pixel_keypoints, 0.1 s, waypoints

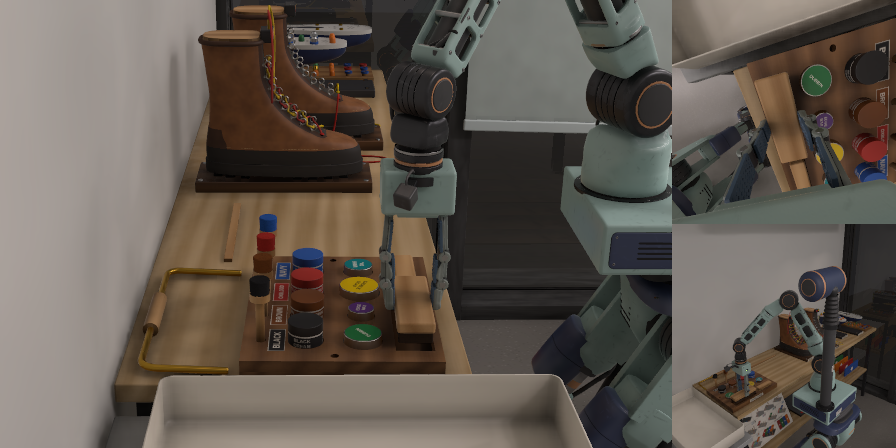R 104 92 1431, -1 93 37, -100 -1 -1, 49. Base. Camera 687, 1 -93 -37

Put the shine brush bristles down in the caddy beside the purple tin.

R579478500596601500553601500 B500500500
